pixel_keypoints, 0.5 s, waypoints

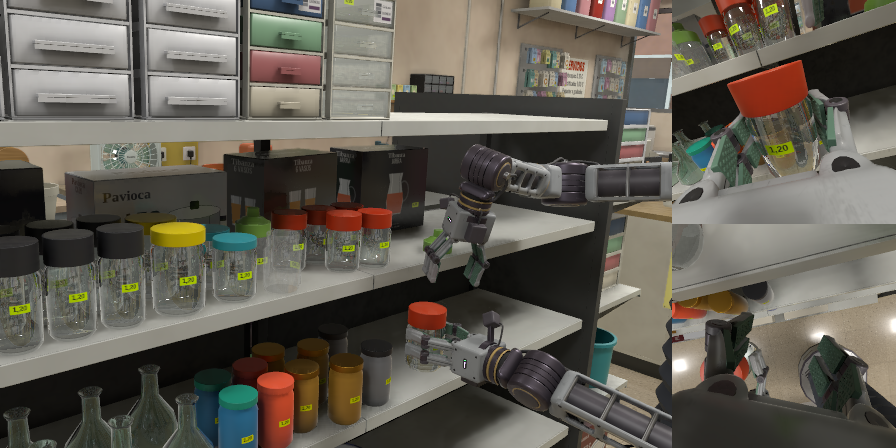R 234 101 1244, -21 90 39, 95 11 28, 83. L 172 216 1164, -68 -17 72, 74 -12 67, 68. Camera 1435, 4 -98 -21

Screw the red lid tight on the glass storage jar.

R649456565606524549631522583 L590577449553549451523559454
